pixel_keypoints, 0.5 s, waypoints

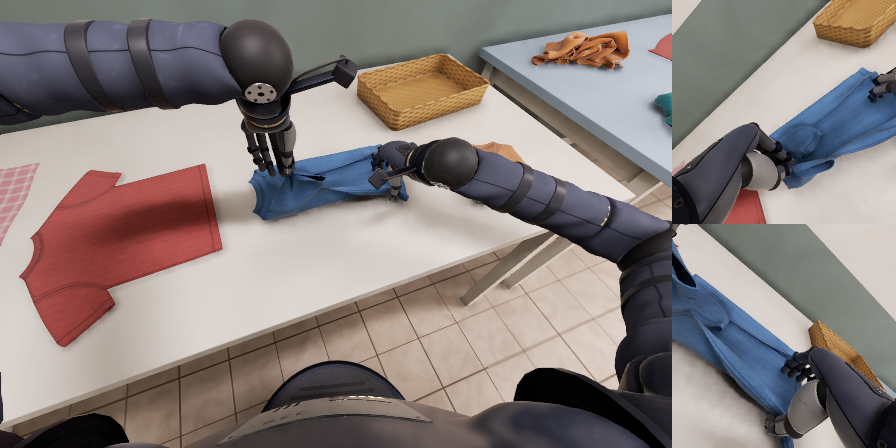R 108 -98 605, -6 40 92, -31 -88 36, 64, tips 15 7 124, 21 86 126, 4 87 125, -13 86 122, -28 88 109. L -88 -100 485, 5 70 71, 31 67 -68, 0, tips 14 -46 123, 23 -51 126, 5 -46 124, -13 -48 122, -28 -50 110. Base. Head -5 55. Camera 464, 0 -57 -82

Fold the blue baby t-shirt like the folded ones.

R562382499553455502542414497t500506500i500497500m500495500r500495500l500495500 Lt505470483i495521490m499507496r500500500l500500500 B500500500 E500500
